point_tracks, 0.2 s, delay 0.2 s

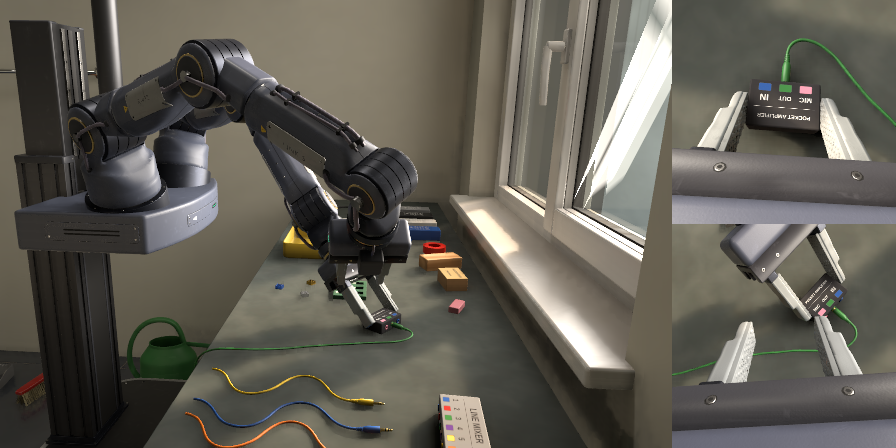R 39 81 808, -7 58 81, 100 0 9, 50. L 75 156 906, 52 81 -27, -65 17 -74, 59. Camera 391, 2 -97 -24
0: (369.4, 230.7, 0.711)
1: (337.4, 274.9, 0.805)
2: (381.8, 274.5, 0.811)
10: (342.2, 255.6, 0.939)
11: (364.2, 319.2, 0.877)
12: (391.1, 305.7, 0.936)

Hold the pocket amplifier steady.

0: (369.6, 230.8, 0.711)
1: (337.7, 275.1, 0.805)
2: (382.1, 274.7, 0.811)
10: (342.4, 258.0, 0.930)
11: (371.3, 320.3, 0.876)
12: (391.1, 307.3, 0.932)
